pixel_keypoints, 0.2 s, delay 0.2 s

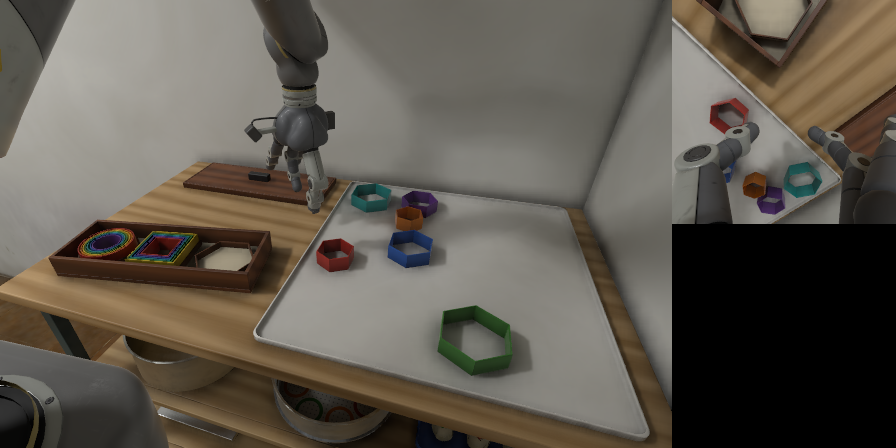R -62 -66 756, 0 83 55, -44 -50 75, 66, tips 0 -46 176, 30 125 157, 0 43 178, -30 124 157. Base. Camera 458, -2 -85 -53

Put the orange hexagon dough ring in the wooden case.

R518362521526459522508435517t500501500i500500500m500500500r500501500 B500500500
